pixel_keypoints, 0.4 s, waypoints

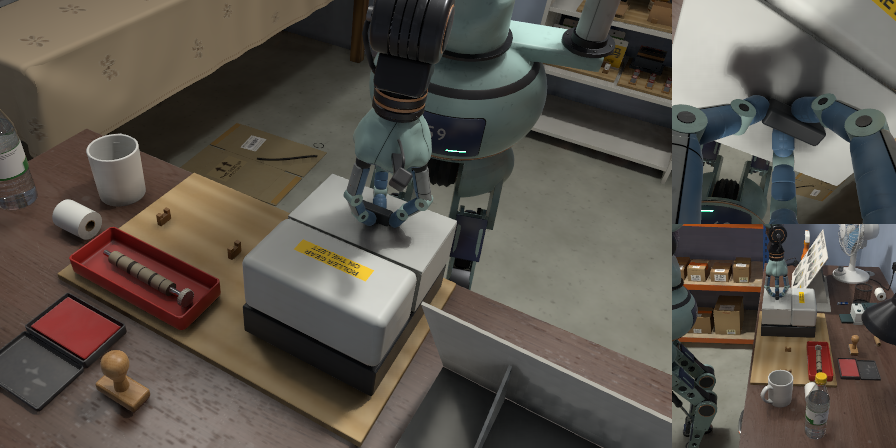R 58 -16 778, -8 77 63, -87 -37 33, 17, tips 0 -21 144, 13 8 146, -12 6 145. Base. Camera 648, 5 -76 -65

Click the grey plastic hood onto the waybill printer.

R557353492559482491529464494t500528484i464479468m534481469 B500500500
